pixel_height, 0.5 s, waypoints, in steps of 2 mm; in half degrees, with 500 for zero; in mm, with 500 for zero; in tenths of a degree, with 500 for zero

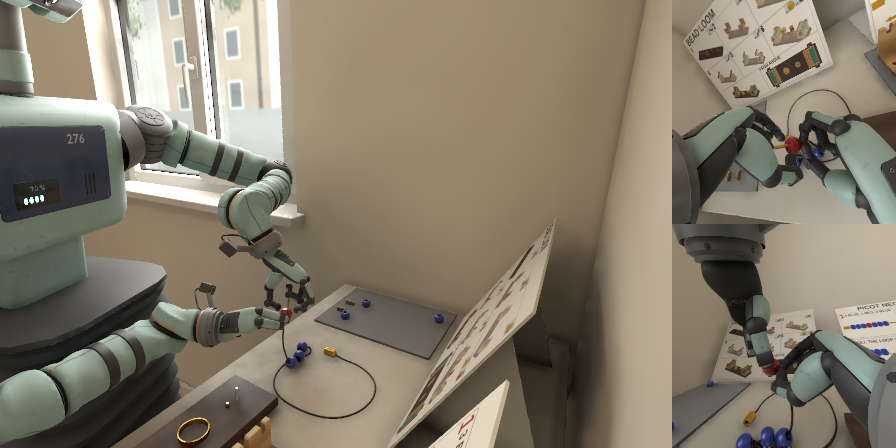R -88 347 589, 83 36 42, 56 -52 -65, 0, tips 15 34 90, 16 44 91, 6 38 53. L -90 337 608, -11 99 -10, -99 -11 8, 13, tips 14 -21 91, 15 -56 91, 6 -38 53. Base. Camera 1242, 0 27 96, 100 0 0

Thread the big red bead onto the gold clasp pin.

R286322447499500501500t502504499i501496497m500499503 L287308454539505496501t500500500i500500500m500501507 B500500500
